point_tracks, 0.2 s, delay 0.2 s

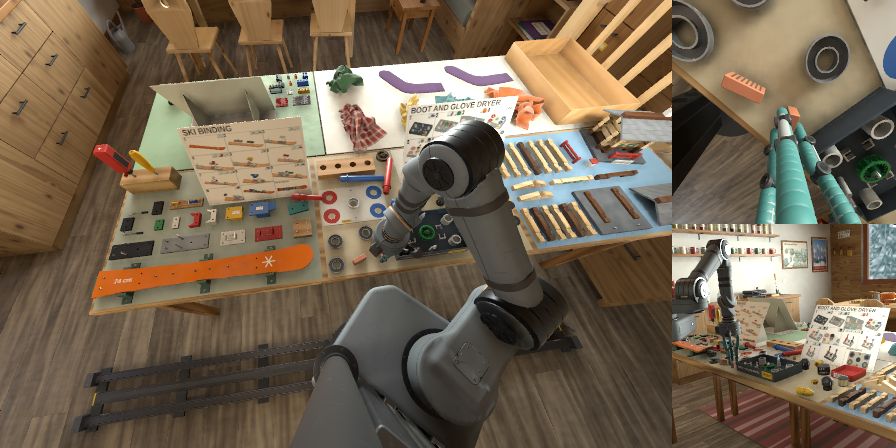R 161 110 832, 0 43 90, -18 -89 42, 24. Base. Camera 828, 0 -43 -90
0: (386.4, 241.7, 0.723)
1: (381.2, 259.6, 0.822)
2: (378.1, 247.9, 0.841)
base: (0.000, 0.000, 0.000)

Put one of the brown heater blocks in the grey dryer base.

0: (397.2, 231.2, 0.671)
1: (389.9, 249.7, 0.773)
2: (387.8, 241.2, 0.786)
